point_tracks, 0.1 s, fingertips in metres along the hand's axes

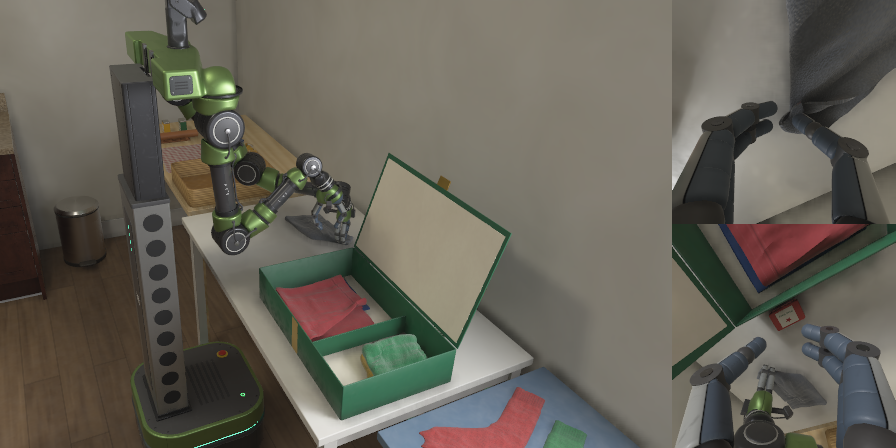R -27 2 2048, -4 88 48, -100 1 -9, 39, tips 0 -28 146, 12 27 147, -12 27 147. L 29 56 2333, -4 88 47, 34 -43 84, 18, tips 0 18 145, 12 -16 146, -12 -19 146. Base. Camera 1185, 5 -88 -47
0: (328.5, 192.5, 1.990)
1: (335.7, 223.5, 2.050)
2: (318.9, 223.6, 2.045)
3 thumb: (0.000, -0.028, 0.146)
4 index: (0.012, 0.027, 0.147)
5 middle: (-0.012, 0.027, 0.147)
10: (343.7, 210.0, 2.277)
11: (343.8, 234.8, 2.349)
12: (340.6, 239.2, 2.317)
13 thumb: (0.000, 0.018, 0.145)
14 index: (0.012, -0.016, 0.146)
15 middle: (-0.012, -0.019, 0.146)
base: (0.000, 0.000, 0.000)

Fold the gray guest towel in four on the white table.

0: (328.5, 192.4, 1.991)
1: (335.8, 223.5, 2.051)
2: (318.9, 223.6, 2.045)
4 index: (0.012, 0.028, 0.146)
5 middle: (-0.012, 0.028, 0.147)
10: (343.7, 210.0, 2.277)
11: (344.7, 233.6, 2.358)
12: (339.7, 240.5, 2.308)
13 thumb: (0.000, 0.029, 0.146)
14 index: (0.012, -0.027, 0.147)
15 middle: (-0.012, -0.027, 0.147)
